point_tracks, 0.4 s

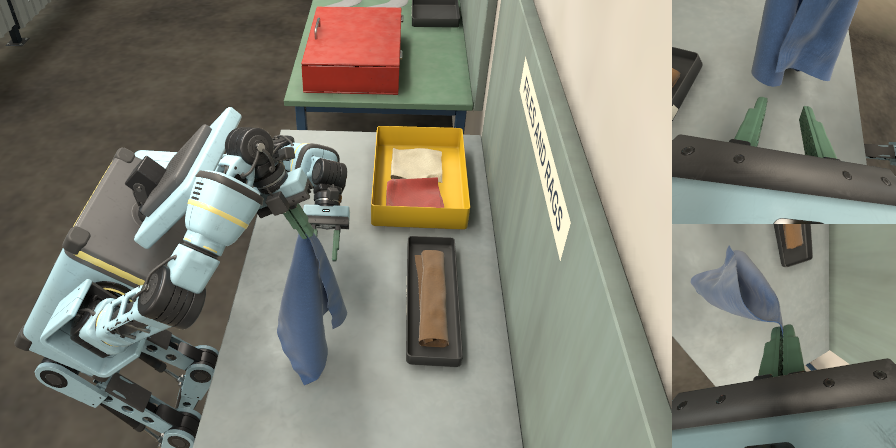R -60 13 1309, 48 75 46, 87 -33 -36, 2. L -29 76 1600, -6 96 -26, -100 -4 8, 40. Base. Camera 1276, -3 -76 -65
0: (273.2, 182.6, 1.253)
1: (300.0, 231.5, 1.313)
2: (309.5, 227.9, 1.305)
10: (326.2, 206.9, 1.631)
11: (310.8, 254.0, 1.603)
12: (335.4, 255.1, 1.598)
base: (0.000, 0.000, 0.000)

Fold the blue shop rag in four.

0: (271.7, 179.1, 1.248)
1: (300.0, 228.4, 1.305)
2: (308.8, 224.0, 1.301)
